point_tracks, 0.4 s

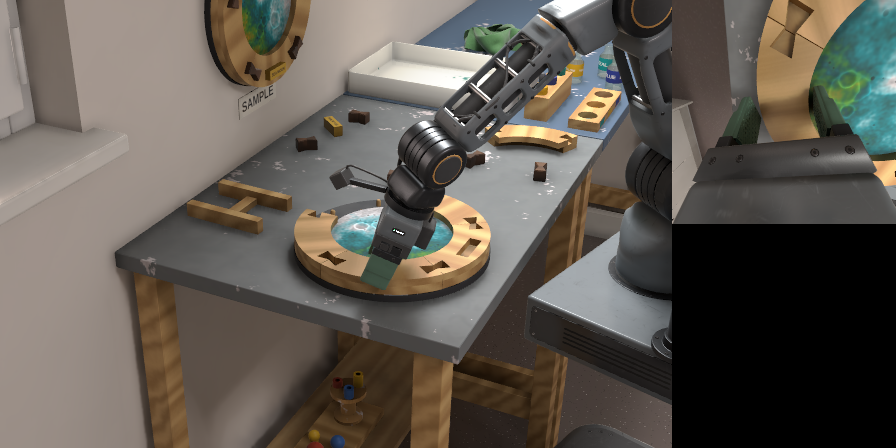R 62 57 1396, -35 79 50, 18 -46 87, 66. Base. Camera 749, -1 -88 -47
0: (411.3, 194.9, 1.336)
1: (374.4, 278.4, 1.358)
2: (382.8, 248.3, 1.433)
base: (0.000, 0.000, 0.000)

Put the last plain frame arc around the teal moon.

0: (411.6, 184.7, 1.330)
1: (374.5, 268.8, 1.352)
2: (383.0, 238.9, 1.428)
